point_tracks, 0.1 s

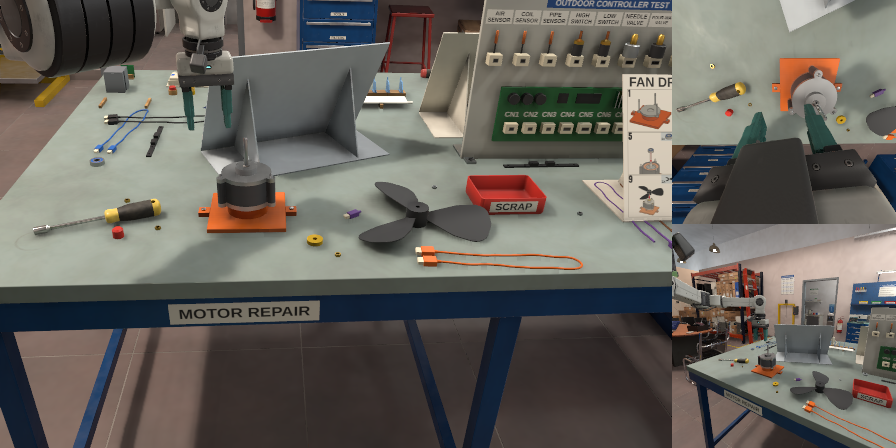R -236 -192 1112, -4 86 51, 96 -11 25, 56. Base. Camera 1479, 4 -86 -51
0: (203.1, 55.1, 1.050)
1: (187.2, 121.1, 1.102)
2: (228.7, 118.4, 1.121)
base: (0.000, 0.000, 0.000)

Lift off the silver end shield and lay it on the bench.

0: (227.3, 51.5, 1.041)
1: (210.0, 117.3, 1.097)
2: (251.8, 116.4, 1.108)
